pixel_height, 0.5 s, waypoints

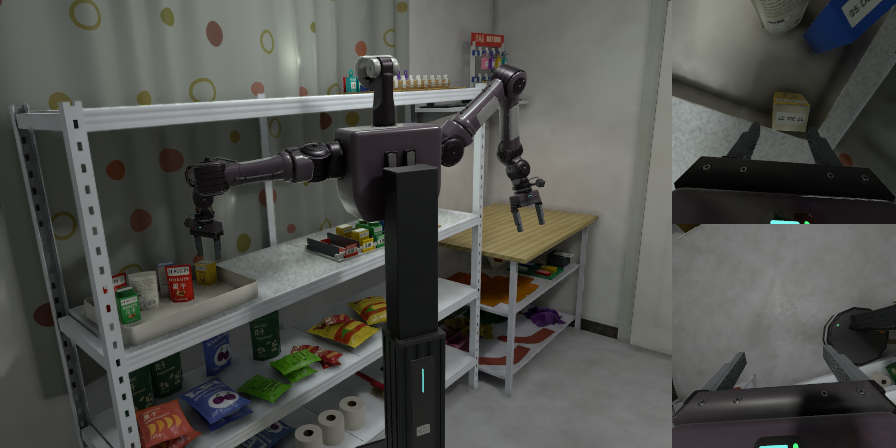R 691 504 1769, 19 95 -23, -85 4 -53, 110. L -468 526 1658, -3 100 7, -90 -5 44, 67. Base. Camera 633, -1 26 97, 100 5 0

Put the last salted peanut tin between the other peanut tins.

R531224127500501502500 L209253108500500500500 B501519500
